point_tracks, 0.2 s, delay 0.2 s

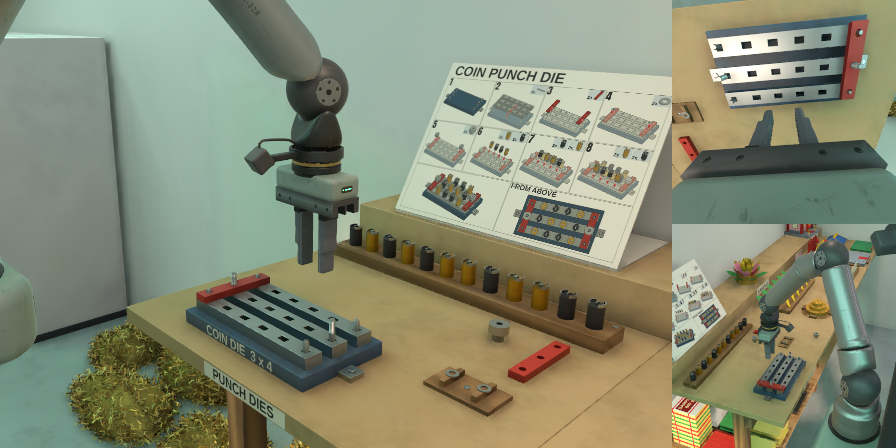R -28 47 875, -2 95 30, -69 -23 69, 30. Base. Camera 405, 1 -96 -29
0: (315.4, 169.9, 0.839)
1: (327.2, 262.9, 0.858)
2: (302.0, 252.9, 0.892)
base: (0.000, 0.000, 0.000)

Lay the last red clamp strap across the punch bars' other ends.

0: (386.6, 183.2, 0.809)
1: (397.7, 279.3, 0.827)
2: (368.8, 268.4, 0.862)
